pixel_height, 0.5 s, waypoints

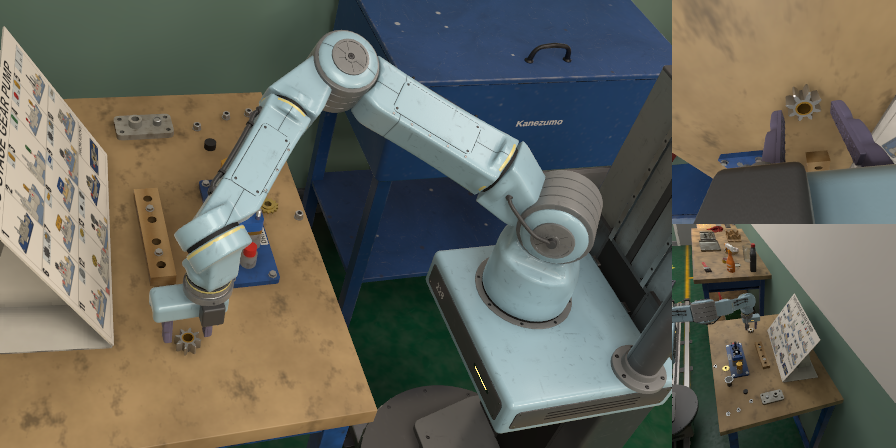R -14 1036 807, 0 100 0, -95 0 -32, 47. Camera 1071, 12 69 71, 98 -17 0

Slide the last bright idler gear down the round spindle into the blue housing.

R200332026
